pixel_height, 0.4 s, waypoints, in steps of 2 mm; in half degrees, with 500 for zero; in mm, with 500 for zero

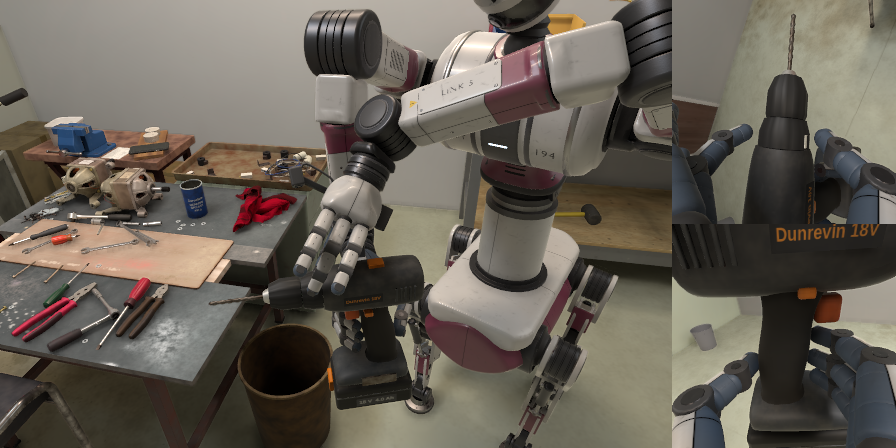R 41 478 474, 12 11 -99, -99 0 -12, 42, tips 0 -31 145, 23 32 147, 0 29 146, -23 32 146. L -41 378 461, -45 66 -60, -9 64 77, 59, tips 0 39 145, 23 -95 135, 0 -38 147, -23 -95 135. Camera 1319, -2 53 85, 100 4 0

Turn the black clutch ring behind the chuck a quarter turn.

R375324423499502502485t500527490i500483496m500486496r500484496 L328253484500500500518t500510500i500493495m500491500r500493495
